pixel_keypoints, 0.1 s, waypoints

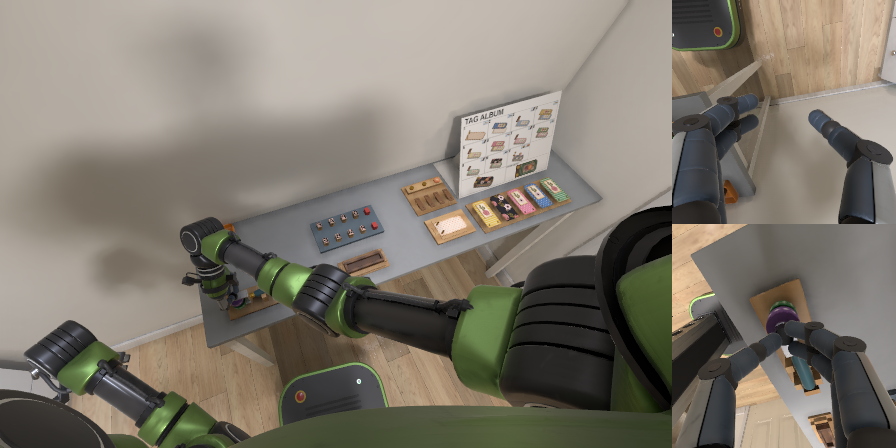R -298 200 838, 1 50 87, -9 -86 50, 4, tips 0 -11 143, 12 9 145, -12 11 145. L -547 339 704, 0 52 86, -100 7 -4, 50, tips 0 34 145, 12 -33 147, -12 -33 147. Base. Camera 922, 0 -52 -86

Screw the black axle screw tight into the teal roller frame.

R380581503393606505397601498t500513494i500489495m500489495 L233701501258711501285709500t500500500i500500500m500500500 B500500500
